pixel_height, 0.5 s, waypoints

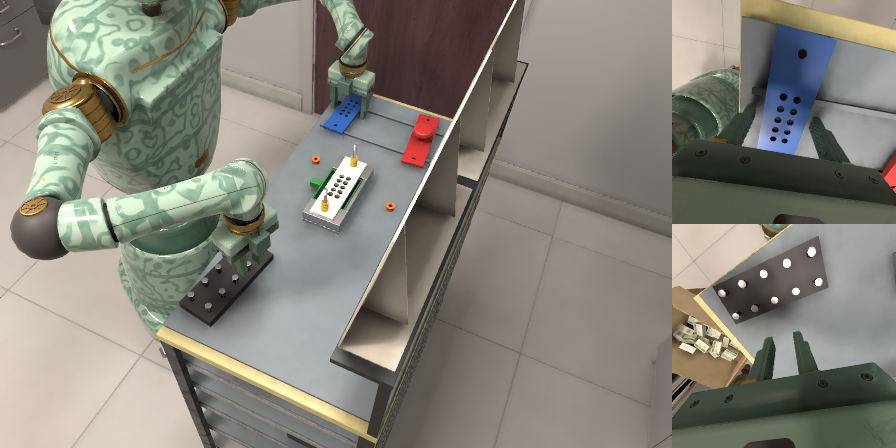R -120 855 603, 0 100 0, 66 0 75, 27. L 77 962 1185, 0 100 1, 89 0 -46, 75. Base. Camera 984, 3 77 63, 100 -4 0

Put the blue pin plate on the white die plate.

R249262128 L348108023499500500473 B500500500
